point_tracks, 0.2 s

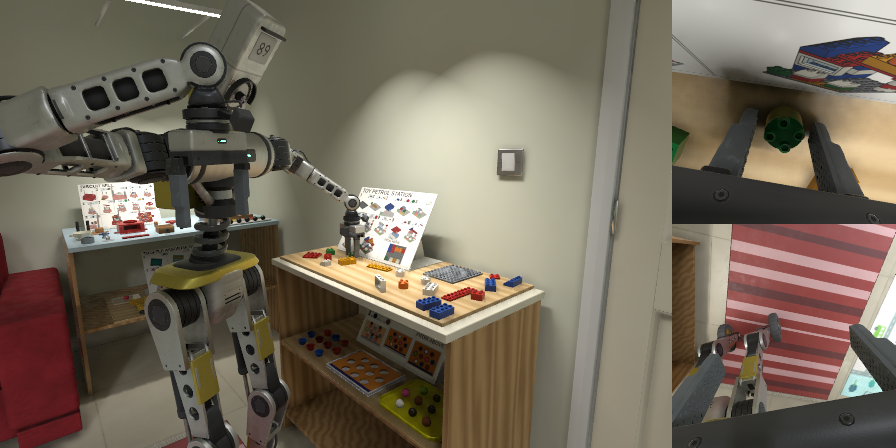R -184 -17 608, 2 98 18, -48 17 -86, 110. L 66 119 1609, 2 98 18, 54 14 -83, 46. Base. Camera 442, -2 -98 -18
0: (208.2, 131.1, 0.586)
1: (243.0, 206.1, 0.664)
2: (179.6, 218.5, 0.552)
10: (350.9, 223.1, 1.587)
11: (356.0, 254.0, 1.581)
12: (346.6, 250.7, 1.636)
base: (0.000, 0.000, 0.000)

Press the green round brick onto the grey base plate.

0: (208.1, 131.1, 0.586)
1: (242.9, 206.0, 0.664)
2: (179.5, 218.4, 0.552)
10: (350.9, 223.1, 1.588)
11: (356.0, 254.0, 1.582)
12: (346.6, 250.7, 1.636)
